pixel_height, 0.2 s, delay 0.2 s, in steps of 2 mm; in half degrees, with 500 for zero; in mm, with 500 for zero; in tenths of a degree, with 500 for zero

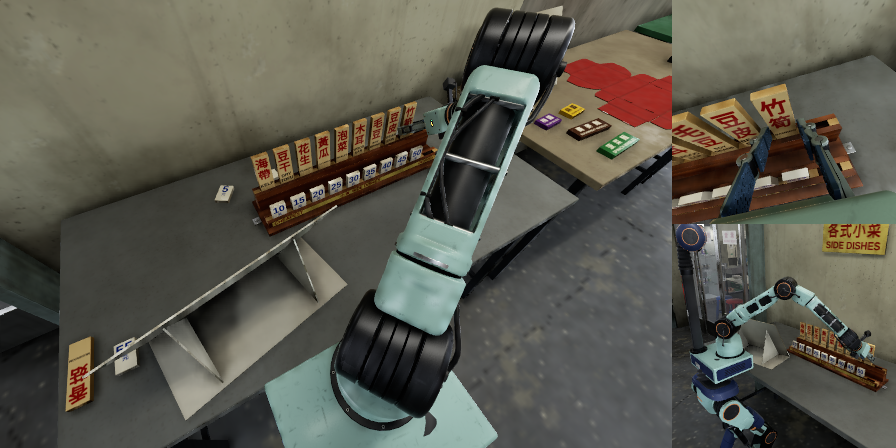R 235 537 788, -38 65 66, 87 0 49, 47. Base. Camera 1460, 0 80 60, 100 0 0

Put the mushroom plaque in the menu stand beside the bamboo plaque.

R417125474500500500501
